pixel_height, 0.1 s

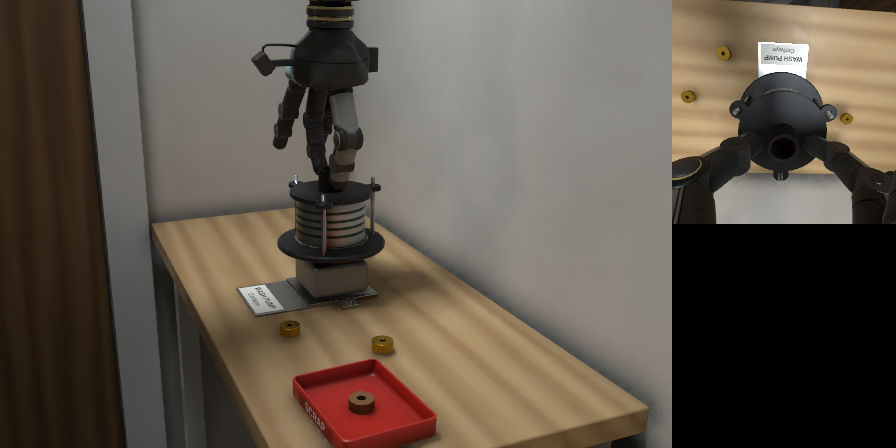R -9 229 968, -1 100 3, -37 -3 93, 44, tips 0 -35 176, 30 120 161, 0 32 178, -30 119 162. Camera 409, 0 31 95, 100 0 0

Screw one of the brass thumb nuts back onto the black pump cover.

R324143211499486500501t500499500i500505496m500500500r500505495
